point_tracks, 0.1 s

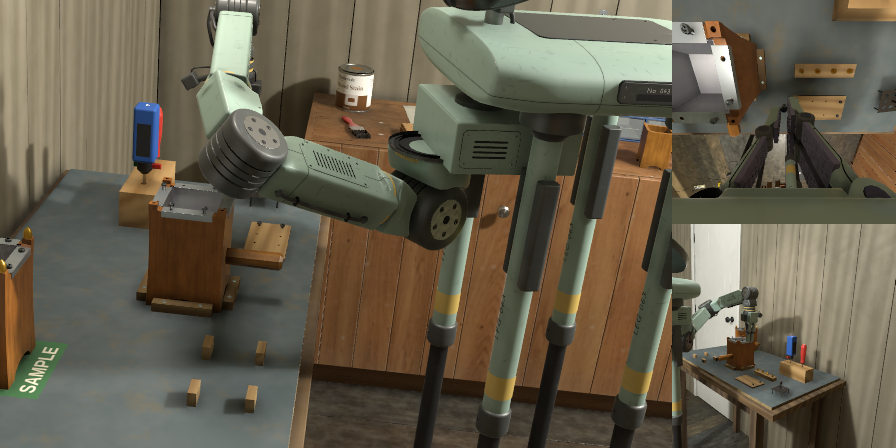R -183 -116 1746, -10 91 40, 5 -40 92, 8. Base. Camera 816, 10 -91 -39
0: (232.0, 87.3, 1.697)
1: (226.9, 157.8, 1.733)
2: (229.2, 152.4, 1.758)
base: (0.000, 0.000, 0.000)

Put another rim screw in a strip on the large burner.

0: (210.1, 83.5, 1.657)
1: (205.4, 155.1, 1.695)
2: (207.4, 151.2, 1.713)
